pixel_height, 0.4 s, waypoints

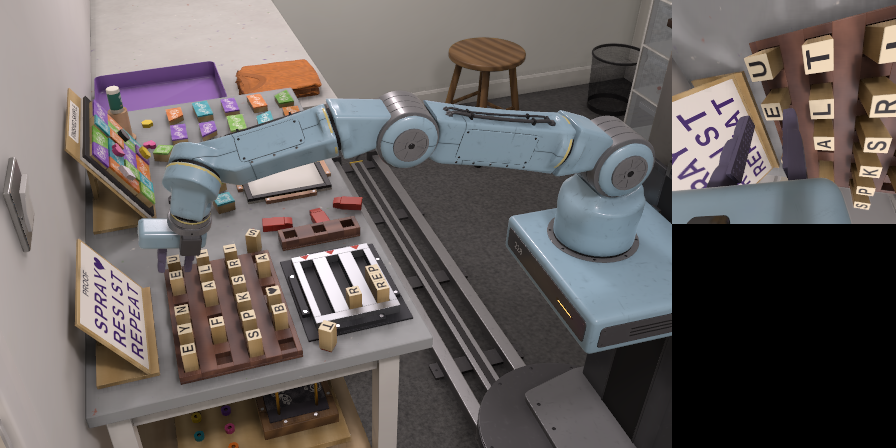R -276 740 930, -24 97 7, 94 22 27, 31. Base. Camera 794, -2 58 81, 100 3 0

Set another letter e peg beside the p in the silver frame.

R186274030500500501500 B500500500
